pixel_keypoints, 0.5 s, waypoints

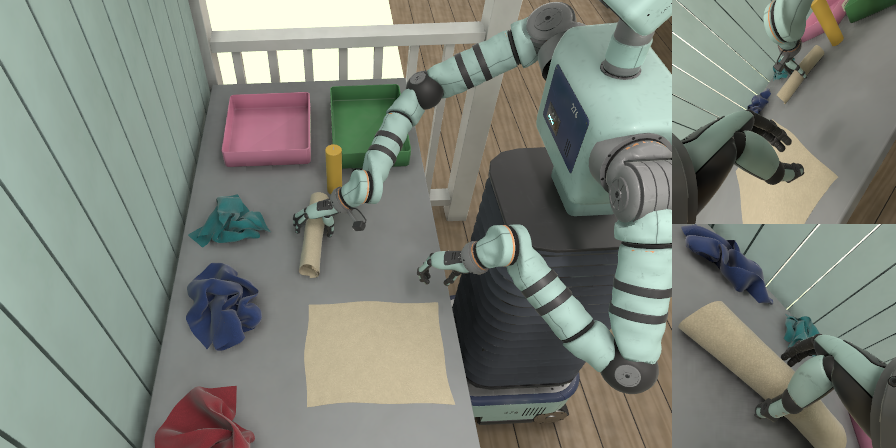R -56 18 1343, -16 62 77, -98 -17 -7, 66, tips 13 0 105, 18 79 106, 3 79 105. L 219 119 1151, -6 63 78, 97 23 -10, 29, tips 12 -19 105, 18 -60 105, 3 -60 106. Base. Camera 1067, -2 -65 -76

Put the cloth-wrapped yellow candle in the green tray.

R483466503493515502462508503t500505500i500496500m501494500 L612531500610583500590577500t500500500i500500500m500500500 B500500500
